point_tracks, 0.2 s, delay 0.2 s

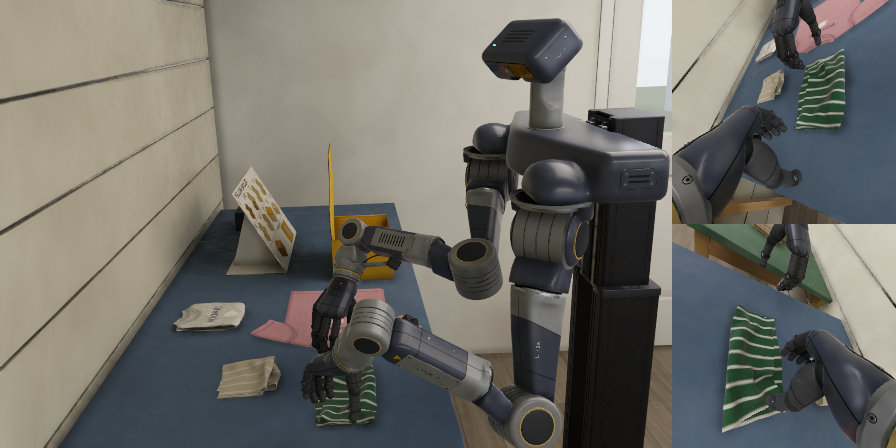R 11 257 1388, 3 96 27, -49 25 -83, 64, tips 15 7 124, 21 86 126, 4 86 126, -13 87 122, -27 87 110. L 6 320 1155, 2 94 33, 56 26 -79, 65, tips 15 -7 124, 21 -86 125, 4 -87 125, -13 -87 122, -28 -89 109. Base. Camera 728, -4 -96 -29
0: (338.6, 290.6, 1.356)
1: (349.6, 335.2, 1.424)
2: (330.4, 351.2, 1.353)
3: (0.015, 0.007, 0.124)
4: (0.021, 0.086, 0.126)
5: (0.004, 0.086, 0.126)
6: (-0.013, 0.087, 0.122)
7: (-0.027, 0.087, 0.110)
10: (337.2, 343.2, 1.115)
11: (352.3, 414.5, 1.121)
12: (325.4, 391.6, 1.188)
13: (0.015, -0.007, 0.124)
14: (0.021, -0.086, 0.125)
15: (0.004, -0.087, 0.125)
16: (-0.013, -0.087, 0.122)
17: (-0.028, -0.089, 0.109)
base: (0.000, 0.000, 0.000)

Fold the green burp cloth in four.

0: (339.9, 303.1, 1.329)
1: (347.3, 347.5, 1.399)
2: (335.8, 365.7, 1.322)
7: (-0.028, 0.090, 0.108)
10: (337.3, 343.3, 1.115)
11: (352.3, 414.5, 1.121)
12: (325.5, 391.7, 1.188)
15: (0.004, -0.086, 0.125)
16: (-0.013, -0.086, 0.122)
